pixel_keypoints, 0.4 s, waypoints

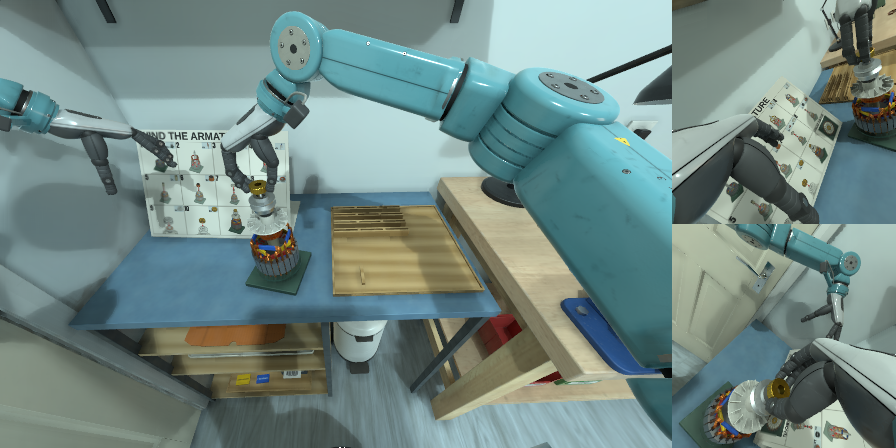R -144 -72 412, 0 74 68, -100 -5 6, 26, tips 15 26 124, 21 67 125, 4 66 125. L -402 -103 466, 15 75 65, -57 60 -56, 96, tips 15 12 123, 21 -106 124, 4 -106 125. Base. Head -12 42. Camera 1302, 0 -74 -67

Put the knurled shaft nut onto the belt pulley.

R402336503426444487416436517t502519495i499487496m500495498 L258333500 B500500500
